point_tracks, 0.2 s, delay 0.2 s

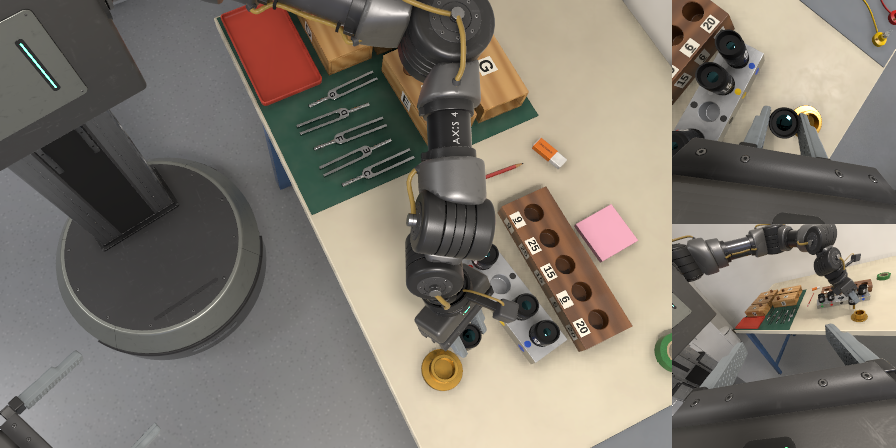R -252 195 688, 60 -63 50, 76 65 -9, 110. L 201 171 930, 37 59 72, -66 71 -24, 37. Camera 1014, 0 -32 -95
0: (17.6, 487.7, 0.627)
1: (67.7, 358.4, 0.694)
2: (151.9, 436.8, 0.682)
10: (449.1, 296.4, 0.844)
11: (456.5, 350.7, 0.923)
12: (479.5, 322.3, 0.937)

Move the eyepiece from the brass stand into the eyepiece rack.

0: (17.4, 487.7, 0.627)
1: (67.6, 358.4, 0.694)
2: (151.8, 436.8, 0.682)
10: (457.4, 286.7, 0.800)
11: (466.5, 342.0, 0.881)
12: (486.5, 317.4, 0.892)
